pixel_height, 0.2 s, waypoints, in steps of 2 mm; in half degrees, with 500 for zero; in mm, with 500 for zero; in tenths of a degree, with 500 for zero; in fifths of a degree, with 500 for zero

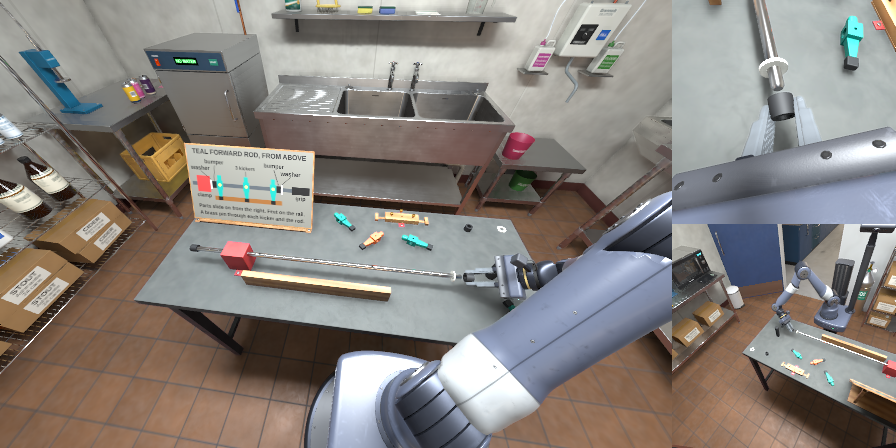R 405 611 330, -67 67 33, 12 -35 93, 23. Base. Head 8 48. Camera 1526, 0 74 67, 100 0 0

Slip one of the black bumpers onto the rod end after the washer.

R467277457500500500478 B500500500
